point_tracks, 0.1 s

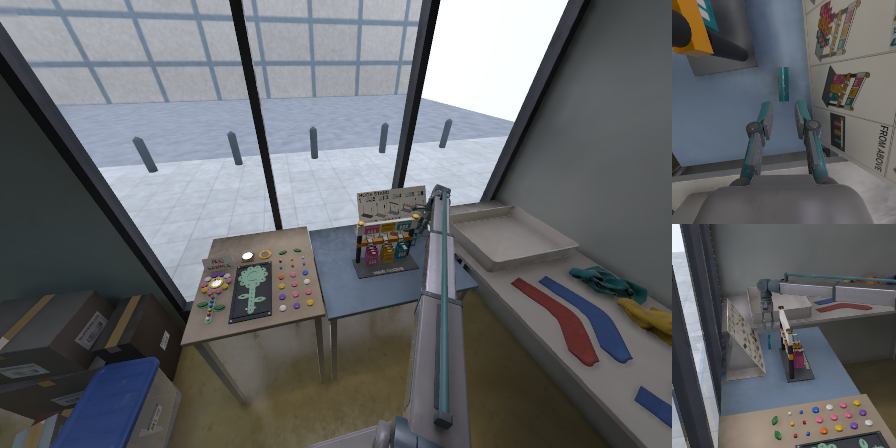R 451 29 1216, -25 79 55, -10 -59 80, 28. Base. Camera 823, 0 -80 -60
0: (428.9, 210.1, 1.150)
1: (419.9, 231.1, 1.197)
2: (416.4, 225.6, 1.235)
base: (0.000, 0.000, 0.000)

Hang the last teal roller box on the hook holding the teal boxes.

0: (427.8, 212.0, 1.157)
1: (418.9, 232.8, 1.204)
2: (415.4, 227.4, 1.243)
